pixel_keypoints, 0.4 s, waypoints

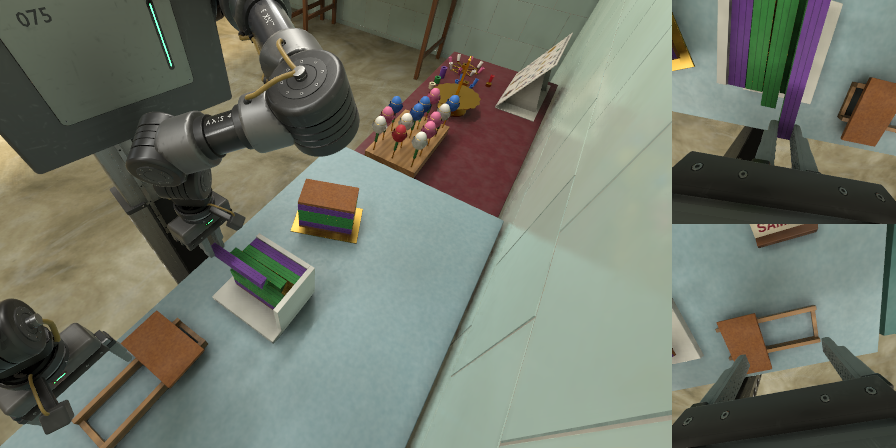R -389 256 515, -5 61 79, -55 64 -54, 101. L -265 50 701, -5 61 79, -56 64 -53, 18. Base. Camera 741, 5 -61 -79

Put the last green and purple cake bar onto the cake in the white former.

R256653630 L370491535378548533389533528 B500500500
